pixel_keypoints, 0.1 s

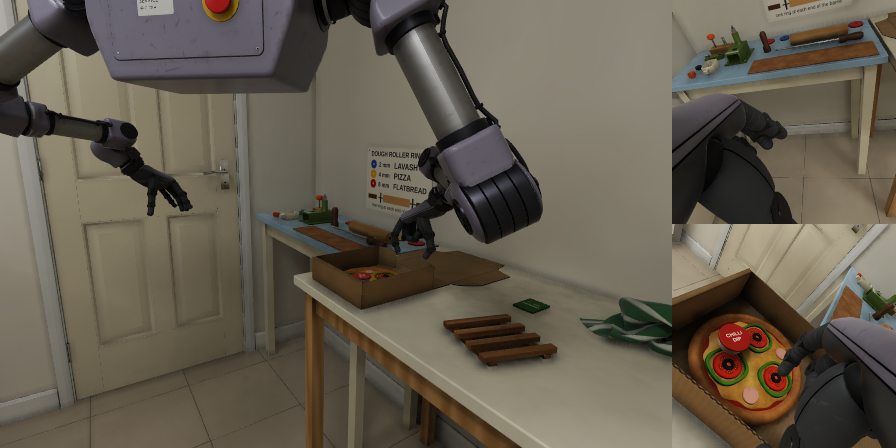R 189 68 910, -2 98 22, -65 -18 74, 42, tips 15 7 120, 24 86 123, 5 43 74, -11 40 66, -27 37 60. L -480 -44 1069, 28 96 2, -54 17 -83, 96, tips 15 12 123, 26 -105 124, 5 -106 125, -16 -106 122, -40 -102 103. Base. Camera 370, 2 -98 -22

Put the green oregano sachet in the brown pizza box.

R602472486607548489589540486t500502498i500498497m500500501r500500501l500500500 L322416500315480500351472500t500500500i500500500m500500500 B500500500
